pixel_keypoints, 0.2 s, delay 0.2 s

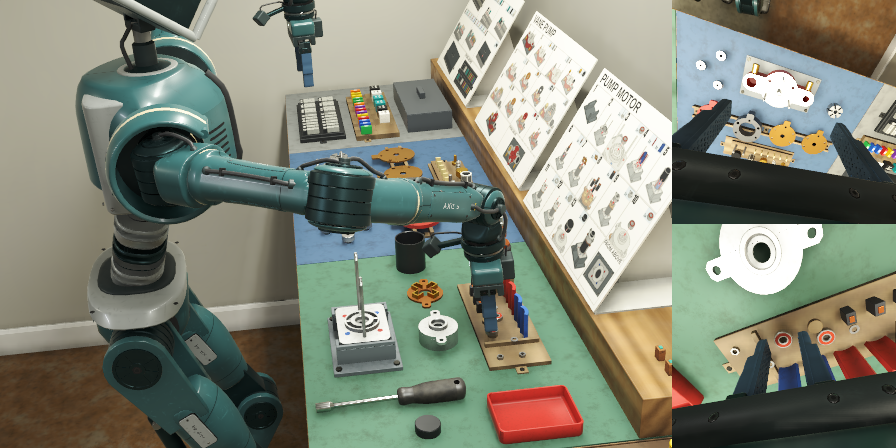R 254 154 1437, 15 89 44, 7 -45 89, 31. L -67 -325 1868, 8 89 45, -15 -43 89, 110. Base. Camera 845, -8 -89 -45

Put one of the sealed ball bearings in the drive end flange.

R648545496663648501643628498 L463191500 B500500500
